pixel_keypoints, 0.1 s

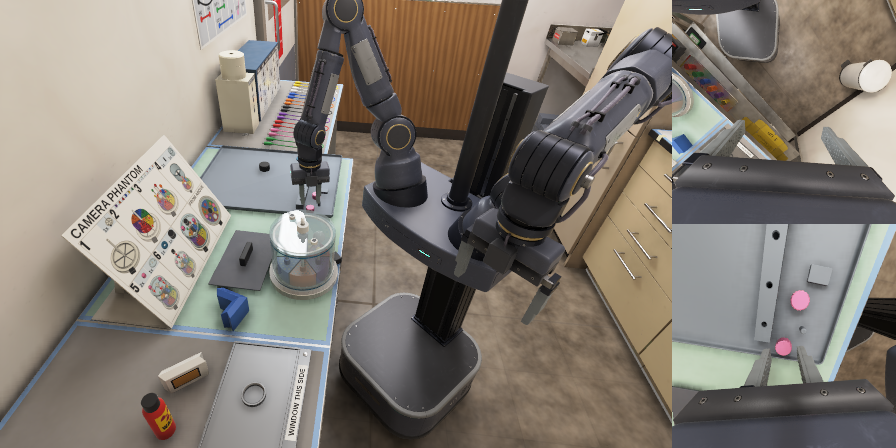R -80 -77 1205, -3 77 64, 98 -9 16, 36. L 245 103 600, -4 77 63, 64 50 -58, 110. Base. Camera 758, 4 -77 -63

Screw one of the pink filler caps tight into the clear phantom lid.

R473417505465467507482466503 L681510500694638500621562500
